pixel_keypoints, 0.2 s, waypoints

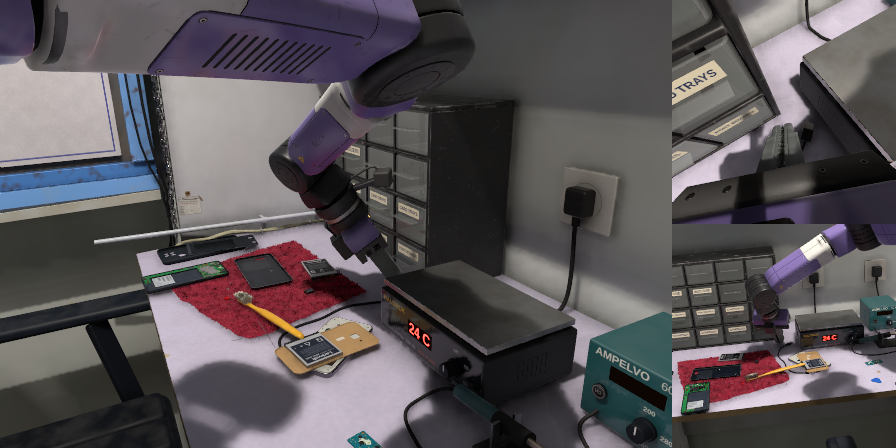R 108 99 794, 60 74 31, 12 30 -95, 5. Camera 367, -3 -95 -31

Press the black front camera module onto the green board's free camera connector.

R517496493559576490562583496
